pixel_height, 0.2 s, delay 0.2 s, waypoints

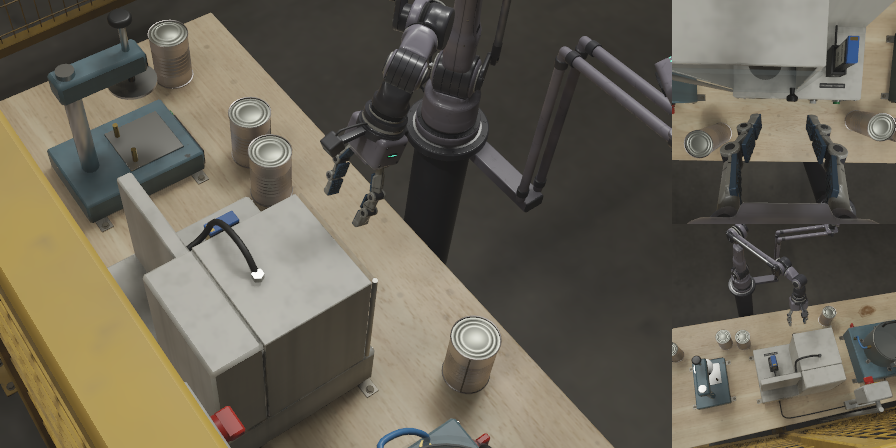R 51 1098 871, -29 94 -20, -58 0 82, 60. Camera 1376, 2 80 60, 100 -3 0

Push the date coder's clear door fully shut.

R370177303500500500546
